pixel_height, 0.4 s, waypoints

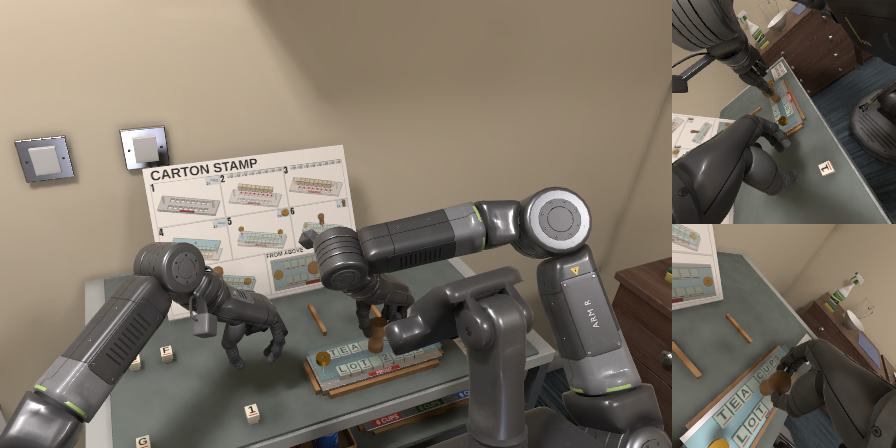R 95 625 693, 1 100 0, 78 -1 63, 27, tips 14 25 125, 24 69 125, 6 67 125, -10 42 56, -22 42 51. L -106 613 599, 0 100 0, -89 0 -45, 33, tips 15 -23 124, 24 -71 126, 7 -71 126, -10 -41 65, -21 -39 59. Base. Camera 723, 2 52 85, 100 -4 0

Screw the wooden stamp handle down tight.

R377323098500415500505t500497500i500503500m500503500r500500500l500500500 L254356110500500500499t500500500i500500500m500500500r500500500l500500500 B500500500
